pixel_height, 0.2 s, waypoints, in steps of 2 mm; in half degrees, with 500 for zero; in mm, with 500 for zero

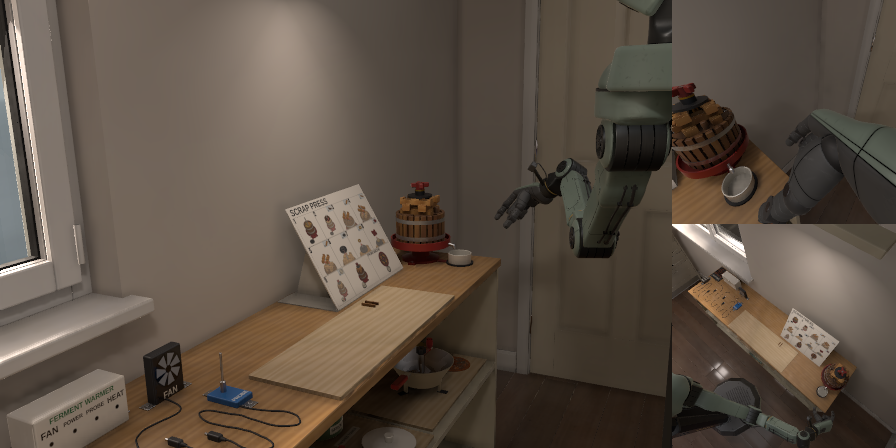R 512 468 2039, -66 75 0, 1 0 100, 68, tips 19 -4 149, 19 115 150, 8 52 89, -13 48 79. Camera 1408, -1 22 98, 100 4 0

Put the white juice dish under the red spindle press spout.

done
